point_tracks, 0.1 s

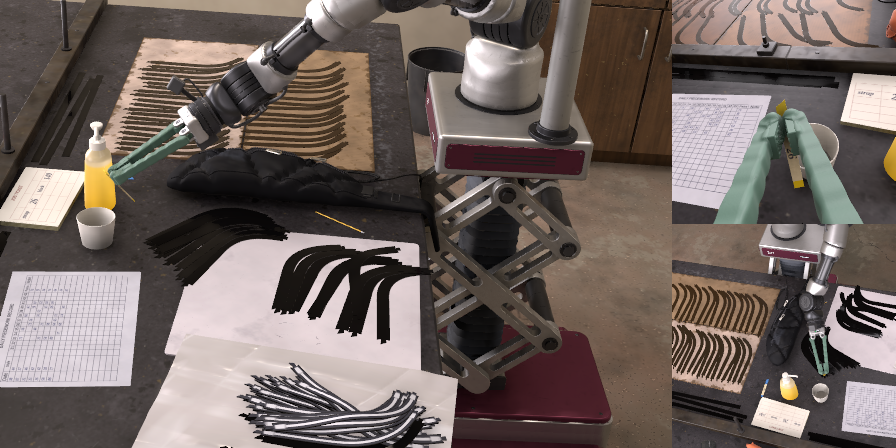R -362 -86 1829, -83 56 -6, -39 -50 77, 0. Camera 1037, 7 -85 -52
0: (178.7, 132.4, 1.836)
1: (120.3, 174.7, 1.821)
2: (117.4, 169.2, 1.837)

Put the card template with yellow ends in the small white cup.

0: (164.3, 137.0, 1.839)
1: (102.9, 175.3, 1.817)
2: (100.1, 169.7, 1.832)
